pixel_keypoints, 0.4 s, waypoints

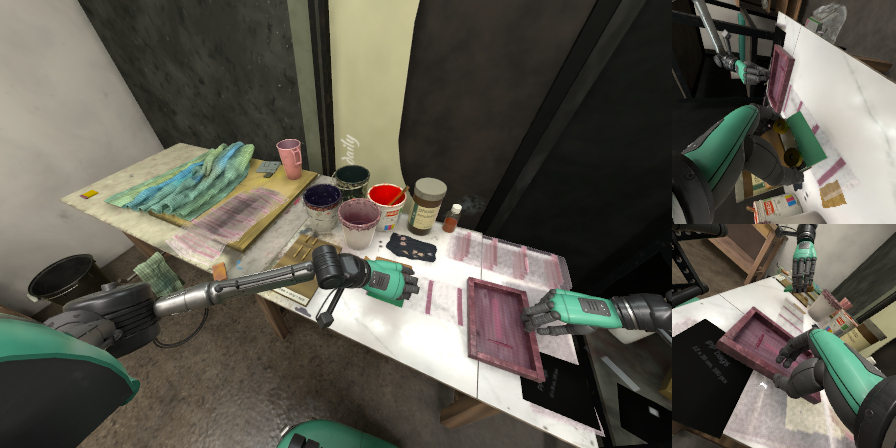R 464 241 532, -21 64 74, -91 -40 9, 16, tips 15 32 124, 24 63 125, 7 63 125, -10 42 56, -22 41 51. L 130 146 574, 28 13 95, -91 -27 31, 83, tips 16 0 124, 21 -98 125, 4 -98 125, -12 -97 122, -28 -93 108. Base. Camera 595, -4 -72 -69

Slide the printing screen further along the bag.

R779638359730678381699656387t500485500i500514500m500514500r500499507l500498505 L505560567497568538529586545t502453493i499535499m500509500r501506500l500500500 B500500500
